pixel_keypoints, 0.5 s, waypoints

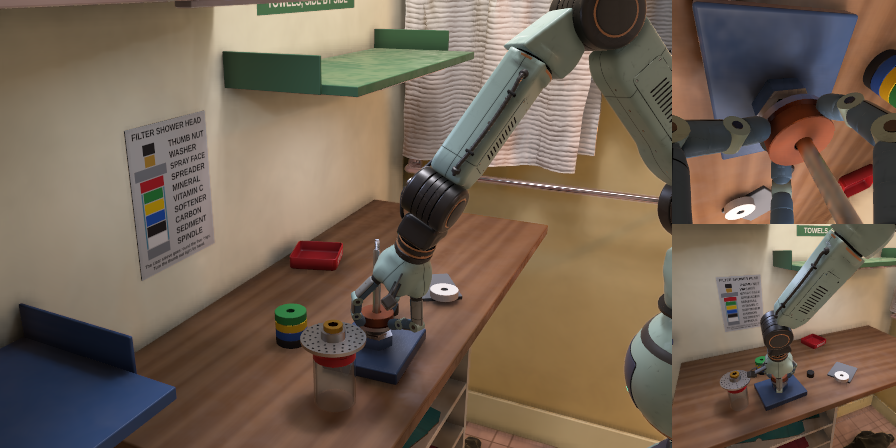R 79 156 1118, -25 76 60, -61 -60 52, 46, tips 0 -20 133, 34 17 148, -32 15 147. Base. Camera 599, -1 -94 -34

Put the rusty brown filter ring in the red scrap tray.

R570526486556623492537592484t500502500i481492495m520493493 B499500500
